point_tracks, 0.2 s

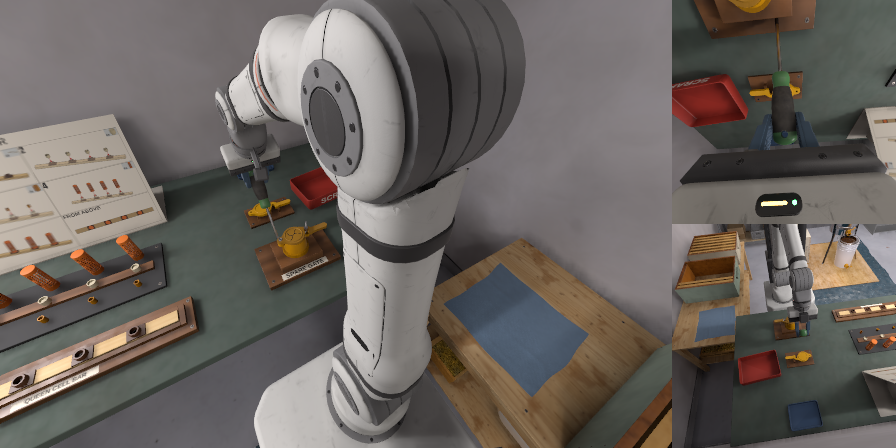R -196 -109 641, -17 41 90, -88 35 -33, 32. Camera 562, 0 -68 -73
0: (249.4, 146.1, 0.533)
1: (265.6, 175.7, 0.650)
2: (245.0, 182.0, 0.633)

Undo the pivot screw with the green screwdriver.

0: (249.5, 139.8, 0.509)
1: (262.4, 179.7, 0.613)
2: (254.1, 182.2, 0.607)
